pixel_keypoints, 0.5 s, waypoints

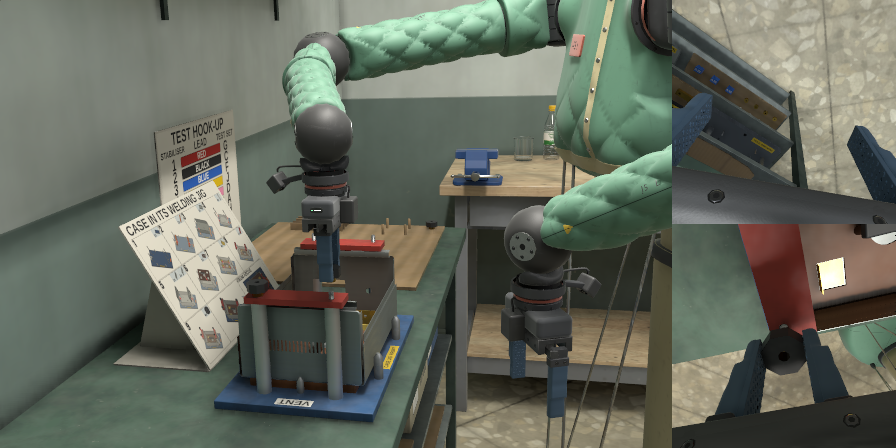R -10 70 1178, 4 97 24, 24 -25 94, 31. L 271 222 1047, 4 97 24, 18 23 -96, 110. Base. Camera 583, -4 -97 -24

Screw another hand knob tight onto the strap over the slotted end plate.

R490474505490593509497582501 L699617500718775500678712500 B500500500
